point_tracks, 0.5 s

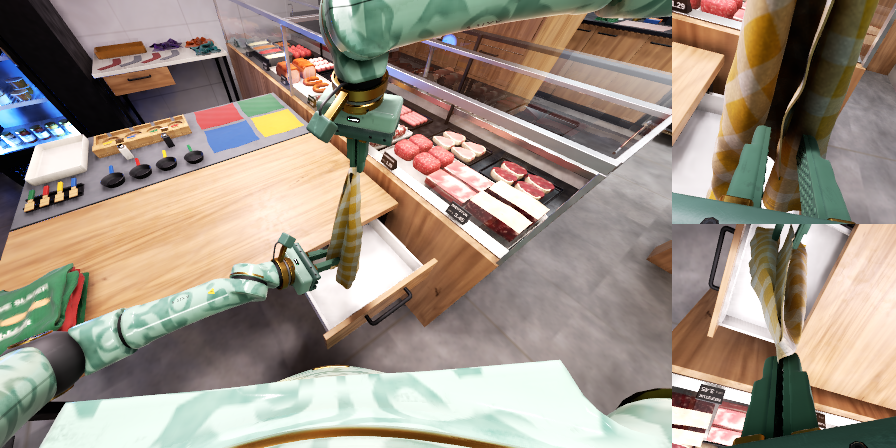R 39 -109 405, 6 48 87, -93 -29 23, 2. L -12 85 575, 78 -16 61, 55 64 -54, 22. Base. Head -4 52. Camera 1513, 0 -62 -78
0: (358.2, 98.3, 0.300)
1: (362.4, 164.0, 0.403)
2: (350.7, 161.2, 0.408)
10: (288.0, 269.5, 0.502)
11: (334.8, 262.1, 0.563)
12: (326.1, 250.3, 0.586)
base: (0.000, 0.000, 0.000)
head: (-0.071, 0.901)

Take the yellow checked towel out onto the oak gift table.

0: (358.3, 98.2, 0.300)
1: (361.8, 163.8, 0.403)
2: (351.3, 161.3, 0.407)
10: (287.9, 269.8, 0.503)
11: (332.4, 259.1, 0.570)
12: (328.2, 253.5, 0.581)
